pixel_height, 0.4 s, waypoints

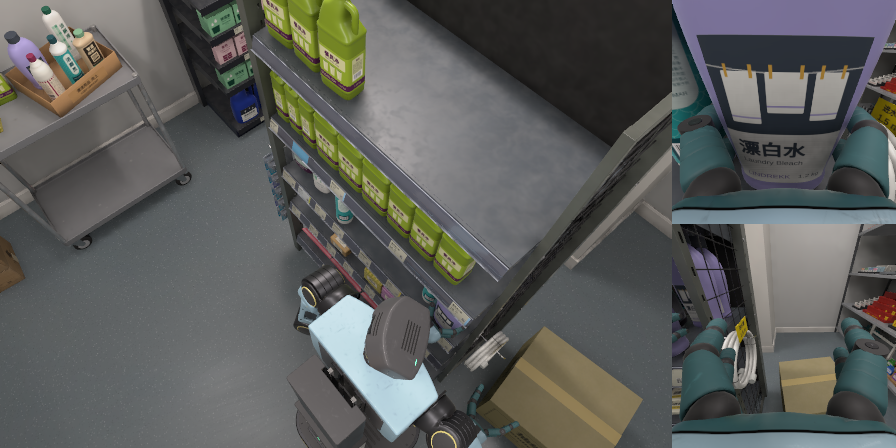R 424 1550 218, 77 0 64, 64 0 -77, 112, tips 19 -67 131, 19 67 130, -19 67 130, -19 -67 131. L 336 1583 517, 82 -1 58, 58 0 -82, 103, tips 18 60 131, 19 -59 131, -19 -57 132, -19 57 132. Base. Camera 1655, -3 88 48, 100 3 0

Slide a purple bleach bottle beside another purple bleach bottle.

R494406105499499499500t500499500i500500500r500500500 L470299074499491501486t500472503i500541501m500538501r500461500 B500500500
